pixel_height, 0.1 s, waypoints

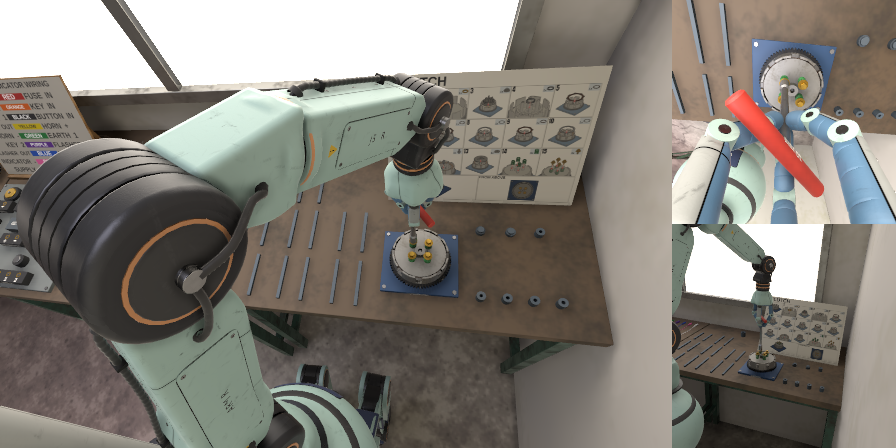R 36 596 340, 0 100 0, 84 0 -55, 5, tips 0 -9 146, 9 6 146, -9 6 146. Base. Camera 810, -16 87 47, 98 18 0

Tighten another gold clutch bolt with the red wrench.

R412210214500558500495t500509495i486494491m513492492 B500500500
